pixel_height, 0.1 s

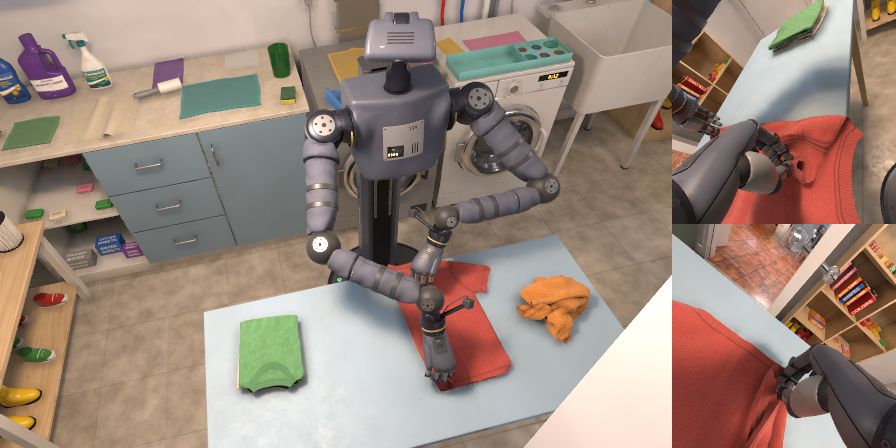R 213 1208 520, -1 100 0, 22 0 -98, 0, tips 17 48 121, 21 60 126, 5 55 124, -13 52 122, -27 54 109. L 188 1205 818, 0 100 0, 61 0 80, 0, tips 17 -46 121, 22 -59 126, 4 -53 123, -13 -52 122, -28 -54 109. Base. Camera 1237, -5 75 66, 100 6 0

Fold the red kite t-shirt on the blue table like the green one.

R436369037499500504500t502518491i499482493m500494497r500500500l500500500 L412275046500501500500t501479489i498520492m500503499r500500500l500500500 B500500500
